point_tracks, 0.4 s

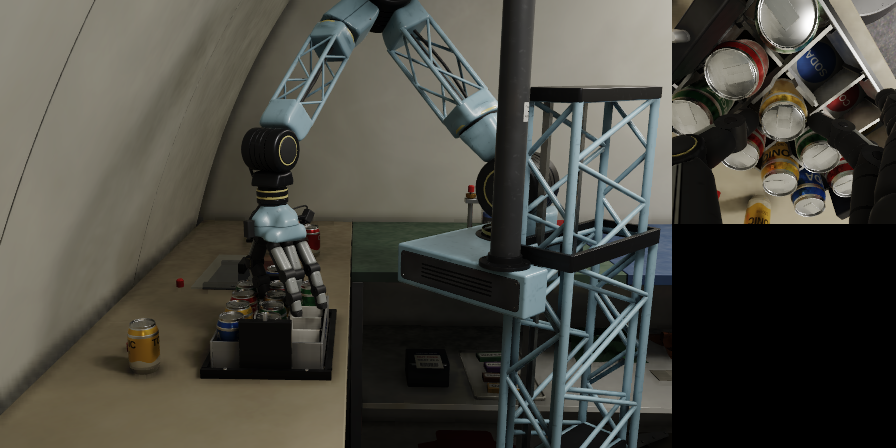R -116 132 1337, 2 98 21, 68 14 -72, 50, tips 0 -38 176, 30 97 175, 0 36 178, -30 96 175. Base. Camera 1362, 0 -98 -22
0: (272.8, 231.0, 1.312)
1: (264.0, 287.5, 1.362)
2: (286.5, 295.2, 1.312)
3: (0.000, -0.038, 0.176)
4: (0.030, 0.097, 0.175)
5: (0.000, 0.036, 0.178)
6: (-0.030, 0.096, 0.175)
base: (0.000, 0.000, 0.000)

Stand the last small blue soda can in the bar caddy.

0: (272.9, 214.8, 1.313)
1: (264.4, 271.5, 1.366)
2: (286.5, 279.5, 1.309)
3: (0.000, -0.040, 0.176)
4: (0.030, 0.120, 0.161)
5: (0.000, 0.038, 0.178)
6: (-0.030, 0.115, 0.164)
